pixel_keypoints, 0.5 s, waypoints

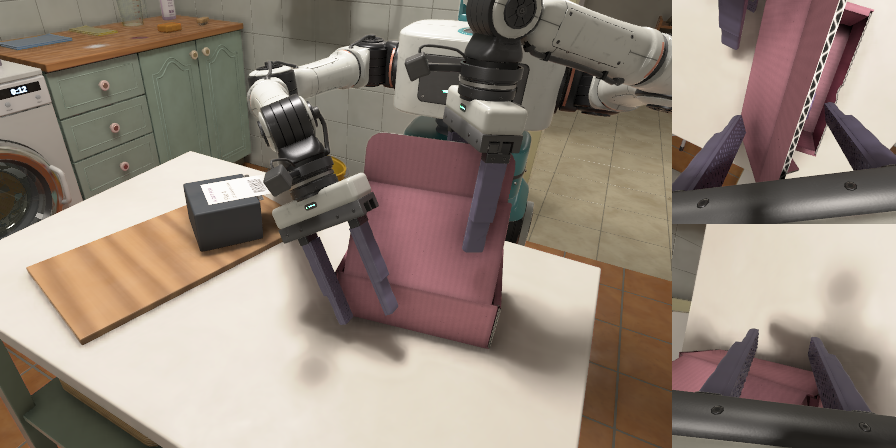R 39 111 604, 39 92 8, -80 29 53, 60. L 164 -2 611, -6 89 46, -11 -46 88, 95. Base. Camera 469, 2 -85 -53

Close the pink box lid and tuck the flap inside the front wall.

R493499500 L632294499613426478615453462 B500500500
